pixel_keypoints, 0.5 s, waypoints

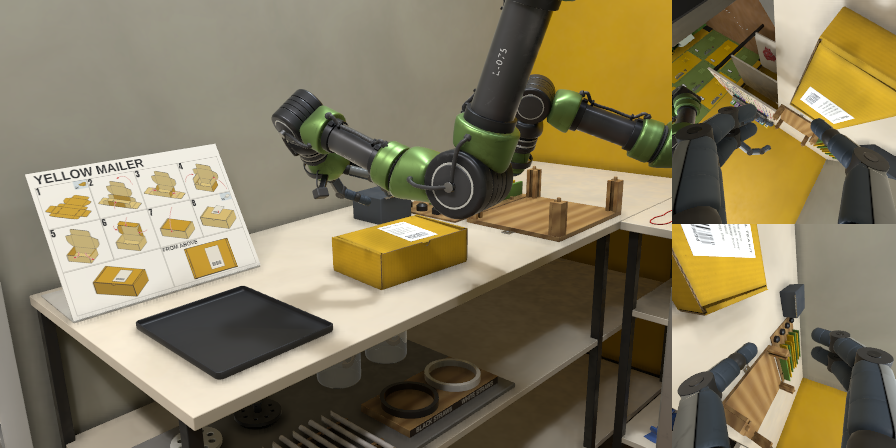R 303 -113 1437, -38 23 89, -32 -94 11, 59, tips 0 -39 145, 12 38 146, -12 38 147. L 78 -61 1313, 81 47 36, -54 31 79, 60, tips 0 39 146, 12 -38 147, -12 -38 147. Base. Camera 1306, -5 -96 -28

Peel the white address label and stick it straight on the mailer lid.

done
